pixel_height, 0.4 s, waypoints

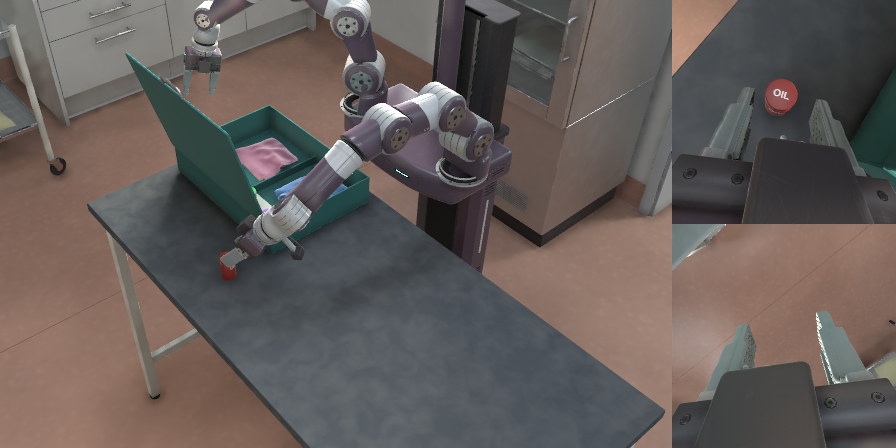R -387 1190 1910, -21 98 -5, -95 -22 -24, 60. L -230 1230 1294, -62 74 28, 41 0 91, 55. Base. Camera 1317, 0 66 75, 100 0 0

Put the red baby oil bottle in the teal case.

R198089127 L225260052500500500497 B500500500
